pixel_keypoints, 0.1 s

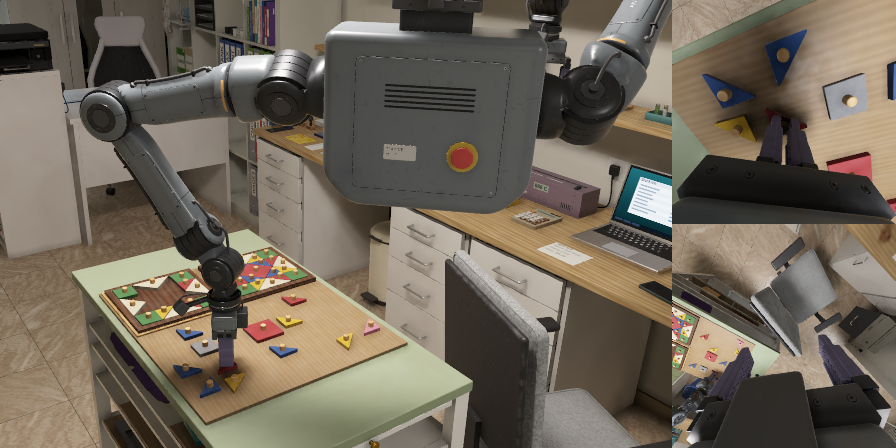R 452 -293 1590, -2 92 39, 99 9 -15, 94. L -229 279 1475, -3 92 39, -9 -39 92, 11. Base. Camera 866, 2 -92 -39

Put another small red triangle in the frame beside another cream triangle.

R705224500 L388609496390680492389689499 B500500500
